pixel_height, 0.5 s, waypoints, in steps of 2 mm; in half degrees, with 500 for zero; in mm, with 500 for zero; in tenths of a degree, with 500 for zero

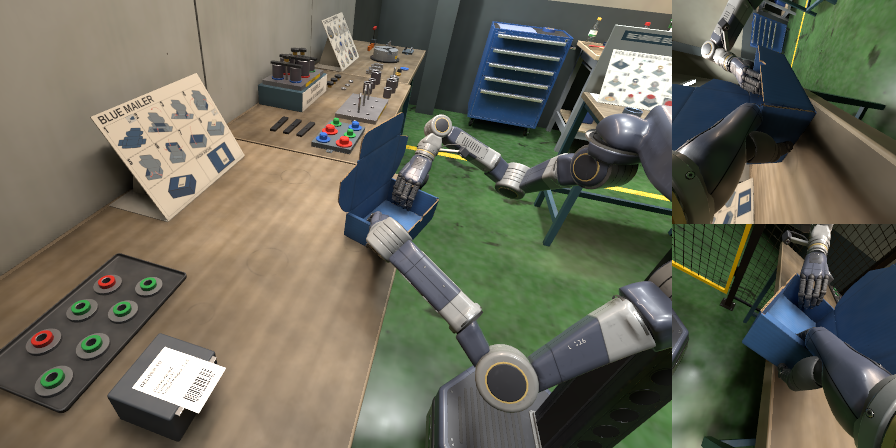R 276 610 930, -7 99 -10, -53 -12 -84, 12, tips 16 50 119, 21 77 125, 4 77 125, -13 76 121, -28 87 109. L 133 607 721, -40 81 44, -60 14 -79, 6, tips 17 -47 124, 21 -67 124, 4 -68 124, -13 -69 121, -28 -71 109. Base. Camera 1481, 5 61 79, 100 -8 0

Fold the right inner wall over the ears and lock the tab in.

R411201435500501500488t502514493i500486497m500494498r500498500l500498500 L368244436501500501494t500491496i499503500m500501500r500504499l500502500 B500500500
